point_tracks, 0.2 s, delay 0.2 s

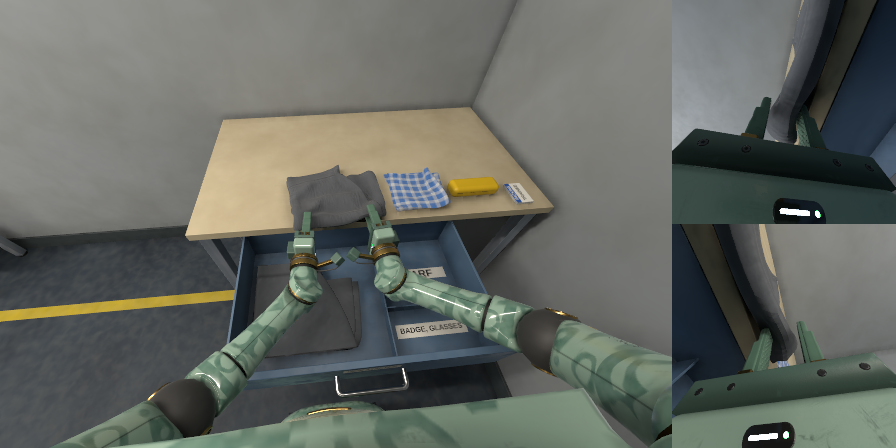R 97 -28 723, -19 -77 61, 0 -62 -79, 36. L -77 -7 710, 0 -78 62, -1 62 78, 36. Base. Head -6 52. Camera 1388, 0 -62 -79
0: (382.0, 248.4, 0.650)
1: (368.4, 219.3, 0.745)
2: (370.4, 206.5, 0.701)
10: (304.1, 258.0, 0.635)
11: (307.9, 226.7, 0.732)
12: (306.5, 213.9, 0.688)
base: (0.000, 0.000, 0.000)
head: (-0.100, 0.902)

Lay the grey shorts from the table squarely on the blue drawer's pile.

0: (382.7, 251.5, 0.647)
1: (368.9, 221.1, 0.739)
2: (370.7, 210.2, 0.701)
10: (304.2, 259.2, 0.637)
11: (307.9, 226.7, 0.730)
12: (306.7, 215.9, 0.692)
